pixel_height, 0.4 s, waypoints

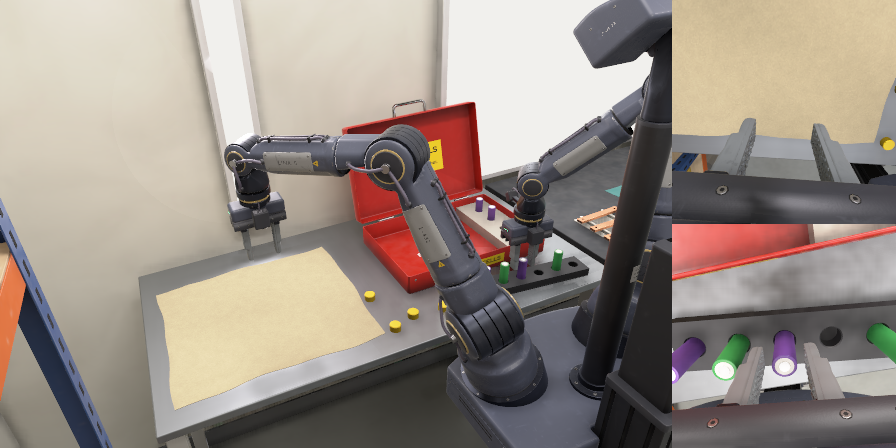R 406 761 1065, -1 100 0, 96 1 27, 36. L -203 601 947, 0 100 0, 93 0 36, 50. Base. Camera 826, -4 50 86, 100 8 0

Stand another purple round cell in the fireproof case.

R522262064501499500464 L263249225500499500500 B500500500
